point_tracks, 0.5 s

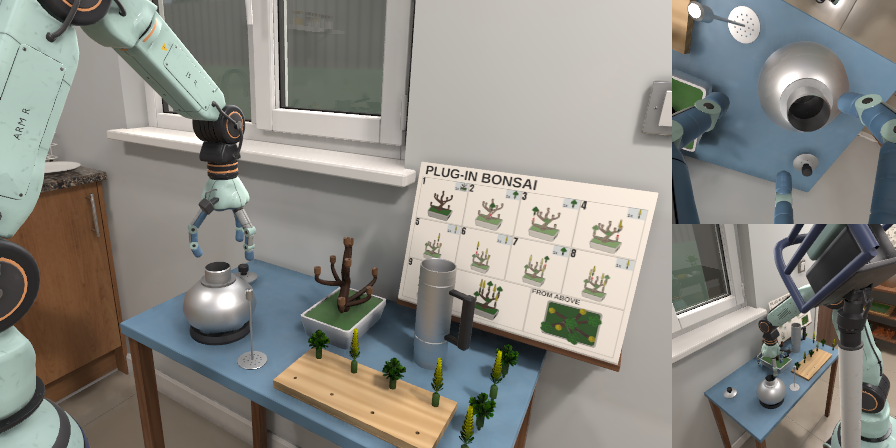R -222 47 953, 0 94 33, -78 -21 59, 107, tips 0 -62 146, 53 31 146, -53 30 146. Base. Camera 560, 2 -95 -33
0: (223.6, 189.7, 0.912)
1: (248.5, 253.2, 0.915)
2: (209.1, 238.5, 0.990)
3: (0.000, -0.062, 0.146)
4: (0.053, 0.031, 0.146)
5: (-0.053, 0.030, 0.146)
base: (0.000, 0.000, 0.000)

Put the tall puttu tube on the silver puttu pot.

0: (274.2, 175.3, 0.866)
1: (303.3, 240.7, 0.876)
2: (254.5, 227.9, 0.942)
4: (0.053, 0.031, 0.147)
5: (-0.054, 0.031, 0.147)
